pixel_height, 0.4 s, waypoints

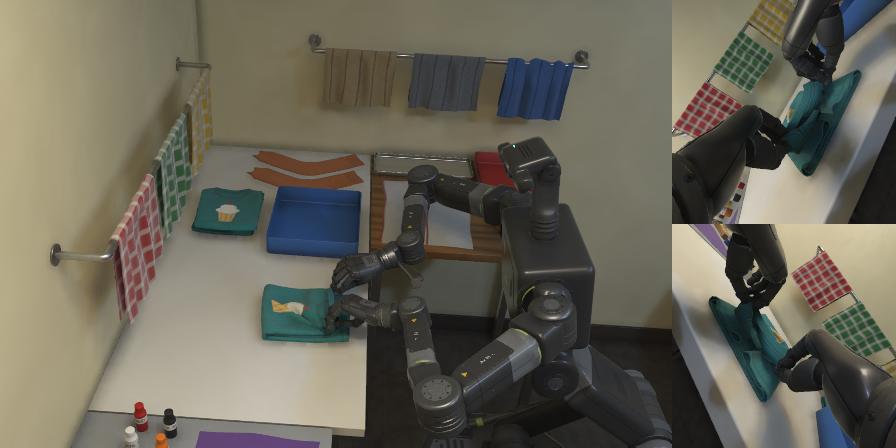R 63 1204 1504, -60 80 3, -70 -51 -49, 0, tips 13 47 122, 21 46 124, 6 55 127, -13 47 122, -28 49 109. L 53 1203 1363, -61 79 2, 65 51 -56, 0, tips 16 -51 119, 23 -59 126, 4 -55 125, -12 -50 122, -28 -52 110. Base. Camera 1246, 2 55 83, 100 -4 0

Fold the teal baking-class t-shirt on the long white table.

R339291037500500501500t507533479i497483490m499485492r500500500l500500500 L336327037500500501500t505476485i496523490m501511495l500500500 B500500500
